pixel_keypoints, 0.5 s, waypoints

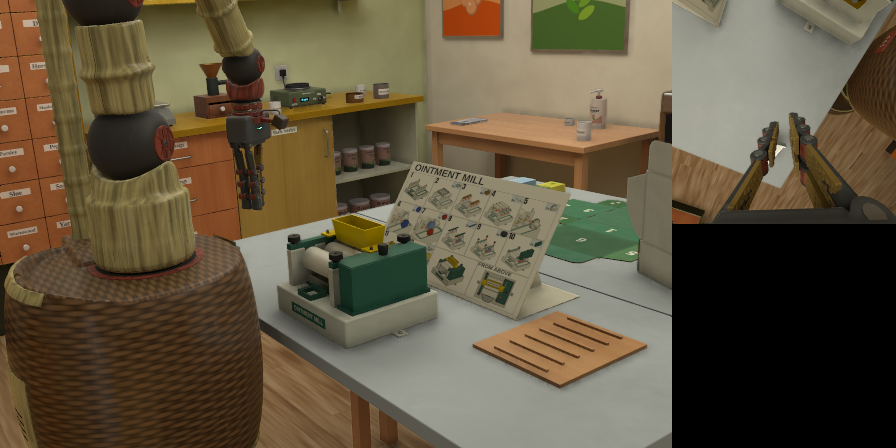R -170 -53 1566, 6 96 27, -45 27 -85, 16. Base. Camera 1254, -6 -96 -28

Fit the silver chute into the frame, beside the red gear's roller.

R401389526405467526406473525 B500500500
